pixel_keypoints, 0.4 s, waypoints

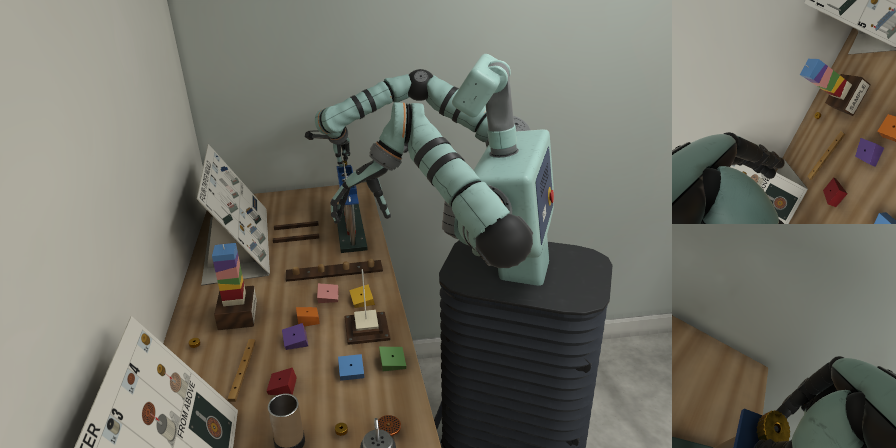R 24 -198 1836, 9 88 47, 37 -47 80, 11, tips 13 24 104, 12 56 105, 6 38 53. L 52 -18 1135, 8 96 27, 99 -6 -10, 81, tips 13 10 103, 18 -89 104, 3 -90 105. Base. Camera 1748, -9 -88 -47

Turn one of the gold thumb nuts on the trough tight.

R503355500505411497507404503t500497500i500503500m500500500 L521397500 B500500500
